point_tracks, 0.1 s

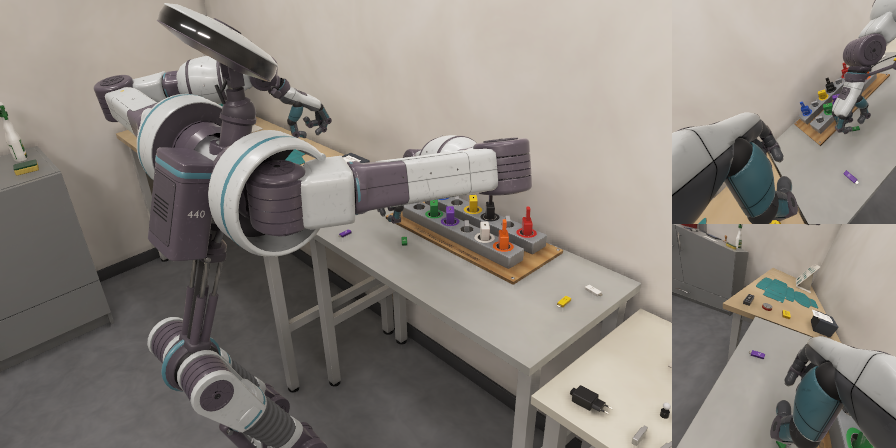R 162 -17 1848, -4 90 43, -42 -41 81, 15, tips 24 33 133, 26 83 135, 9 54 93. L -80 -281 1877, 9 86 50, -92 26 -29, 15, tips 24 -33 133, 26 -82 135, 9 -55 92. Base. Camera 1008, -9 -86 -50
0: (389.7, 182.1, 1.796)
1: (389.3, 219.9, 1.834)
2: (383.9, 215.4, 1.862)
3: (0.024, 0.033, 0.133)
4: (0.026, 0.083, 0.135)
5: (0.009, 0.054, 0.093)
10: (305.7, 98.7, 1.817)
11: (304.9, 136.2, 1.872)
12: (315.0, 133.8, 1.883)
13: (0.024, -0.033, 0.133)
14: (0.026, -0.082, 0.135)
15: (0.009, -0.055, 0.092)
base: (0.000, 0.000, 0.000)

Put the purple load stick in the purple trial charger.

0: (379.8, 186.4, 1.845)
1: (374.2, 223.9, 1.870)
2: (368.2, 219.7, 1.897)
3: (0.025, 0.034, 0.133)
4: (0.026, 0.082, 0.135)
10: (305.6, 98.9, 1.818)
11: (304.7, 136.5, 1.872)
12: (315.0, 134.0, 1.883)
13: (0.025, -0.033, 0.134)
15: (0.009, -0.055, 0.093)
